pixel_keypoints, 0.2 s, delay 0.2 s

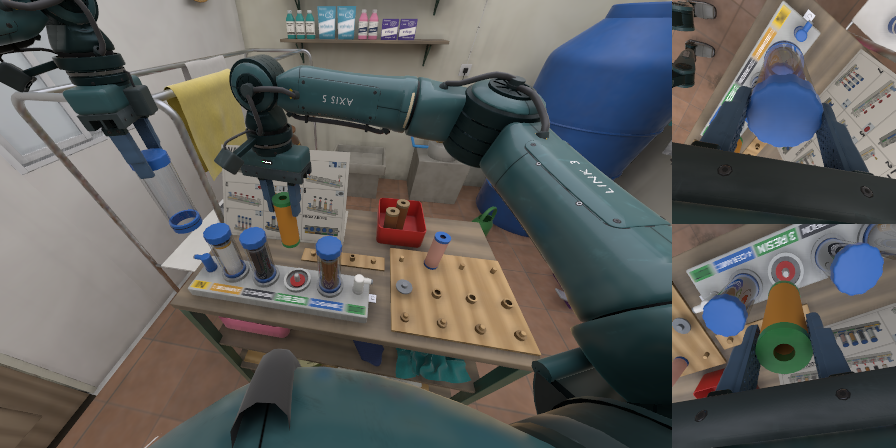R -102 -34 442, 0 75 66, -96 -19 21, 40. L -325 -110 395, 0 74 67, -24 -65 72, 57. Base. Head -13 42. Camera 560, 0 -74 -67

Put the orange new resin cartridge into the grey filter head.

R436394518452480525442477506 L269287498322393490309419508
